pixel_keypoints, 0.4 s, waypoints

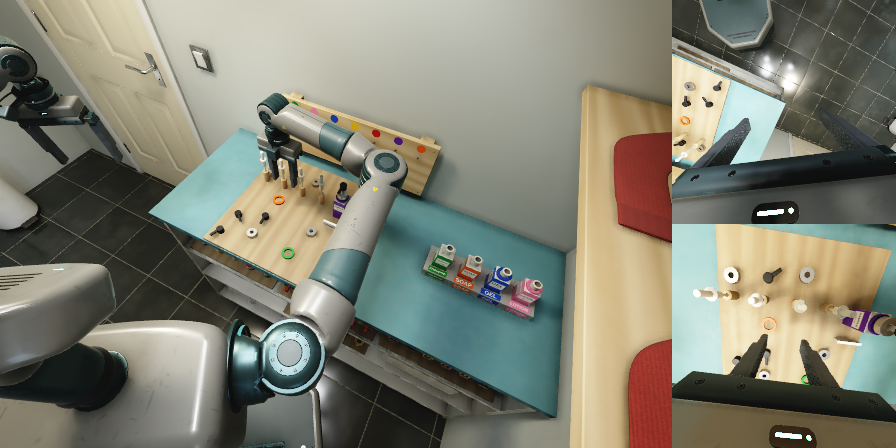R -170 -149 997, -3 57 82, 89 39 -24, 60. L -660 -179 804, -4 57 82, -99 7 -9, 128. Base. Camera 894, 4 -56 -82

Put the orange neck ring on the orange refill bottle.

R436417591431447582450459584 L223342500 B500500500
